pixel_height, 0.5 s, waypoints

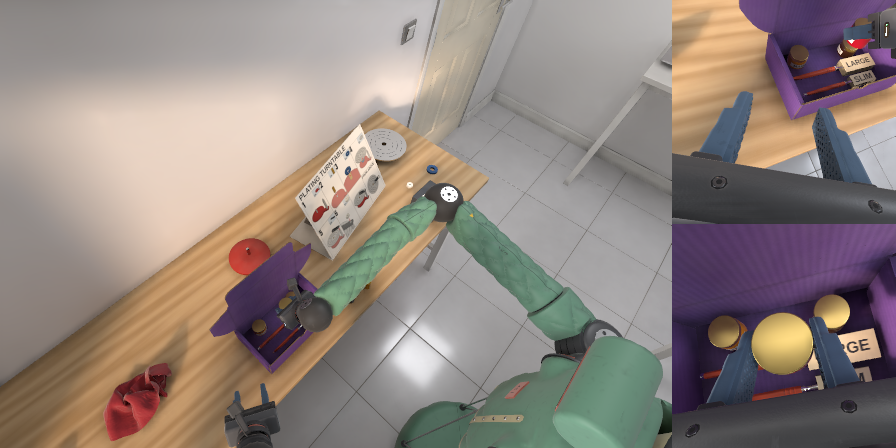R -110 1123 464, -45 78 44, 69 0 72, 42. L -168 1012 193, -23 62 75, 96 0 29, 51. Base. Camera 1249, 3 82 56, 100 -4 0

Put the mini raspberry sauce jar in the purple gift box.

R282308124500500500490 L250392238 B499500500
